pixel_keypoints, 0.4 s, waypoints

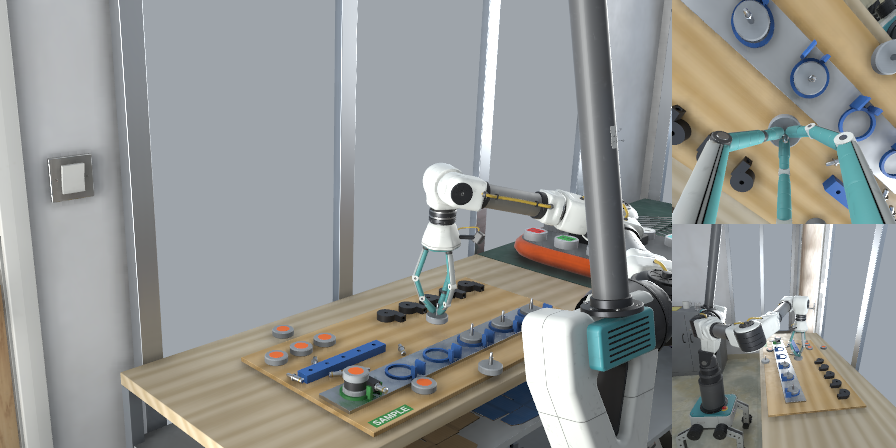R 231 190 1737, -1 96 28, -58 23 -78, 4, tips 0 -7 200, 7 5 200, -8 5 199. Base. Camera 742, 1 -96 -28

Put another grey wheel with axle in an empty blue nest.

R603573440602650439598653441t500508497i490493496m510495496 B500500500
